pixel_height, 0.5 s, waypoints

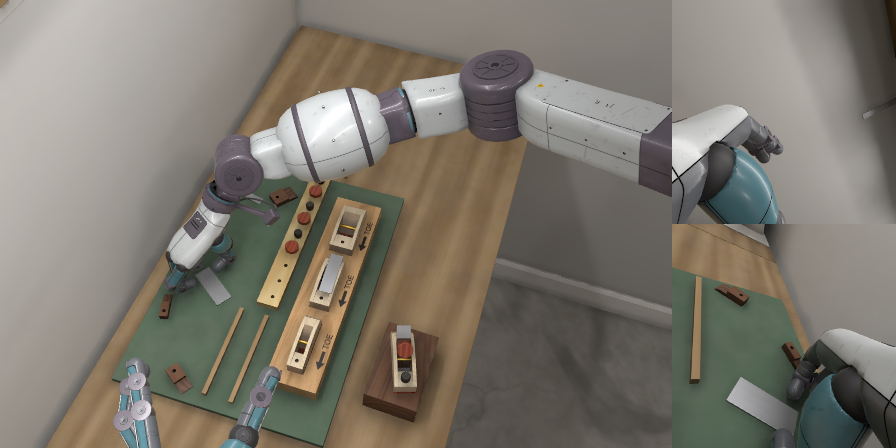R -238 1118 678, 0 100 1, -80 0 -60, 22, tips 24 29 133, 25 87 135, 9 54 93. L -137 702 299, 5 -17 98, 100 -1 -5, 119, tips 22 14 152, 30 -130 154, 6 -130 154. Base. Camera 1130, 1 81 58, 100 -1 0

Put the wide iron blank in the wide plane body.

R203276012500500500490t500505500i500490500m500500500 L201378428 B500500500
